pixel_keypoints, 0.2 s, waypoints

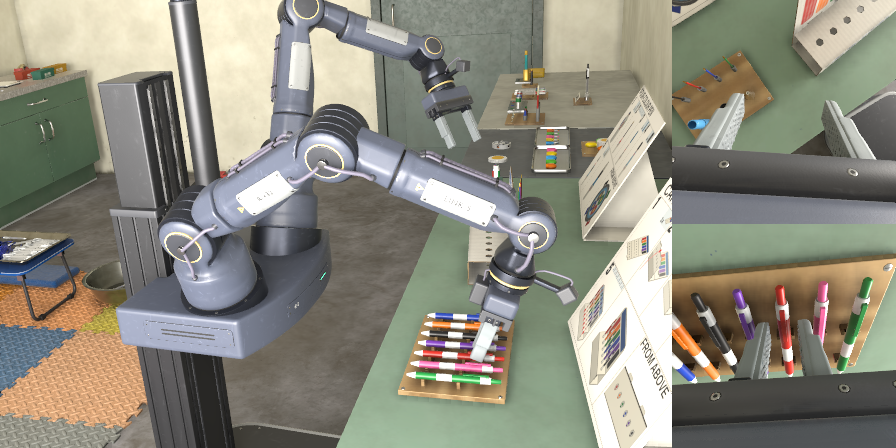R 228 195 1161, -26 87 42, -28 35 -89, 24. L 295 -197 1700, 37 92 -13, -82 26 -52, 70. Base. Camera 640, -8 -94 -34

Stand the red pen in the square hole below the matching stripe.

R668599504642686498640699511 L605303500612378501638367499
